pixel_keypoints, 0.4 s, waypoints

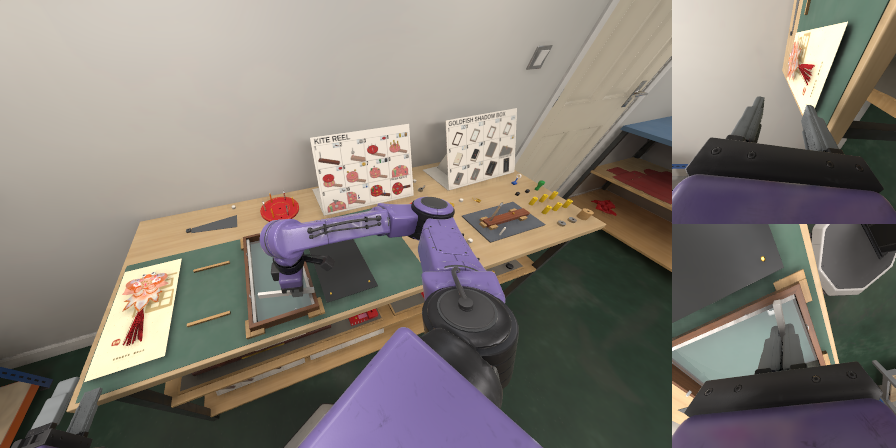R -104 178 602, 1 71 70, 12 70 -71, 7. L -509 334 444, -33 -58 75, 4 78 62, 54. Base. Head -43 45. Camera 625, 0 -71 -71

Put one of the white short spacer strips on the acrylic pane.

R449565499456598494456608504 L205868500 B500500500 E500500
